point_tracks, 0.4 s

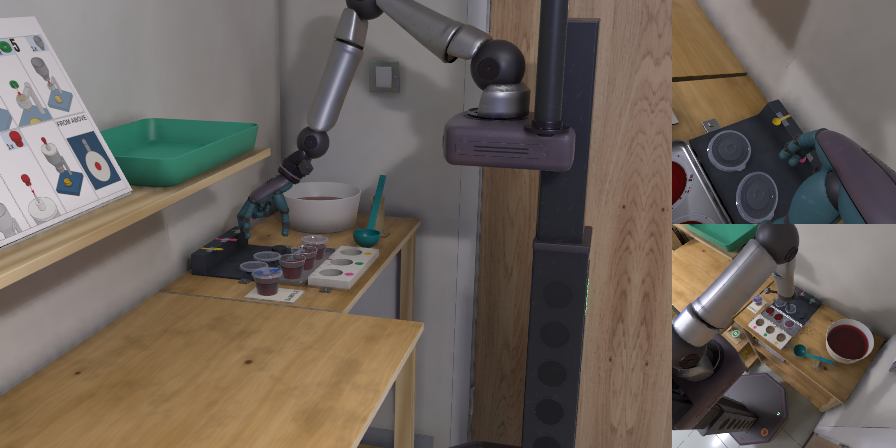R -164 18 2080, 0 96 26, -99 3 -14, 72, tips 15 3 125, 23 90 126, 6 90 125, -10 40 66, -21 39 59. Base. Camera 644, 0 -96 -26
0: (264.1, 180.6, 2.048)
1: (284.6, 229.9, 2.086)
2: (245.4, 231.3, 2.074)
3: (0.015, 0.003, 0.125)
4: (0.023, 0.090, 0.126)
5: (0.006, 0.090, 0.125)
6: (-0.010, 0.040, 0.066)
7: (-0.021, 0.039, 0.059)
base: (0.000, 0.000, 0.000)

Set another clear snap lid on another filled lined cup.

0: (263.9, 193.5, 2.057)
1: (284.4, 242.3, 2.095)
2: (245.3, 243.7, 2.084)
4: (0.023, 0.089, 0.126)
6: (-0.010, 0.040, 0.065)
